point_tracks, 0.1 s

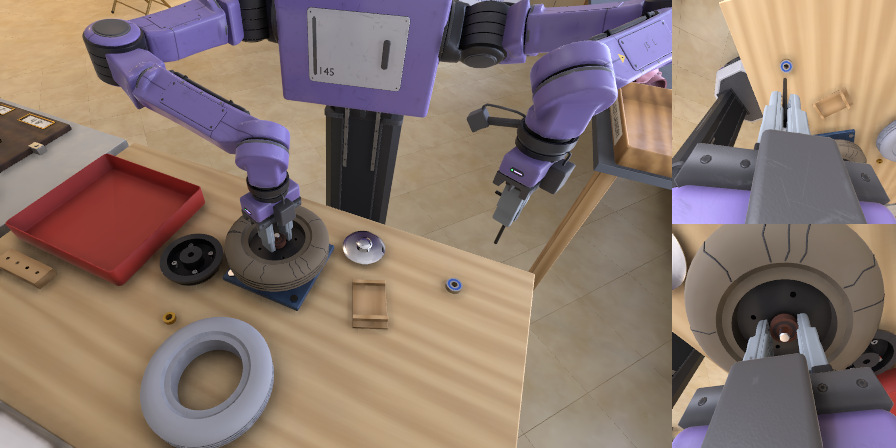R -114 27 727, -1 68 74, -70 52 -49, 31. L 264 -17 582, -2 68 73, -73 49 -47, 8. Base. Camera 637, 2 -68 -73
0: (268.9, 190.7, 0.639)
1: (286.1, 229.8, 0.740)
2: (265.6, 243.9, 0.715)
10: (538.2, 148.0, 0.494)
11: (501.3, 216.5, 0.575)
12: (510.8, 207.8, 0.588)
base: (0.000, 0.000, 0.000)

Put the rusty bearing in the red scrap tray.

0: (268.8, 188.7, 0.635)
1: (276.9, 231.3, 0.730)
2: (274.8, 239.1, 0.717)
10: (538.0, 147.7, 0.494)
11: (502.6, 214.9, 0.578)
12: (509.4, 208.8, 0.587)
